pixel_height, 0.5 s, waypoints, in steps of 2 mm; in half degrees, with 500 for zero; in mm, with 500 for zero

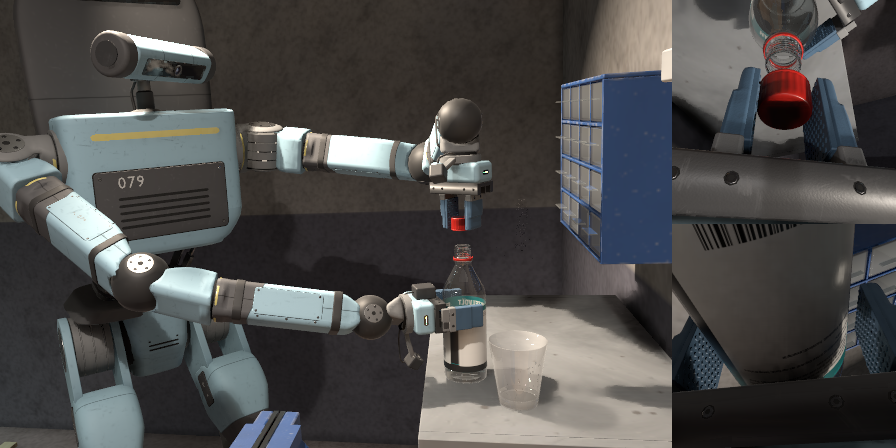R 212 346 1075, 99 0 16, -16 0 99, 94. L 210 189 1074, 0 100 0, -74 0 67, 33. Camera 1376, -1 17 99, 100 6 0

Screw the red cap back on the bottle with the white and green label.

R464306515500500500460 L461225589500500500467
